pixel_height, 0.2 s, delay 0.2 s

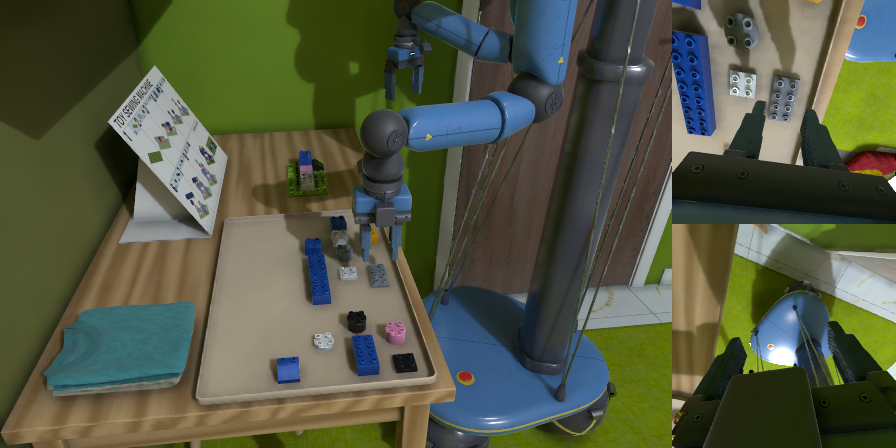R 182 416 1414, 0 100 -1, 78 0 62, 94. L 70 512 761, 0 100 0, 100 0 8, 41. Base. Camera 574, -1 51 86, 100 2 0

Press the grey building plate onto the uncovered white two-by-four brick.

R402091158 L377261040500500500500 B500500500
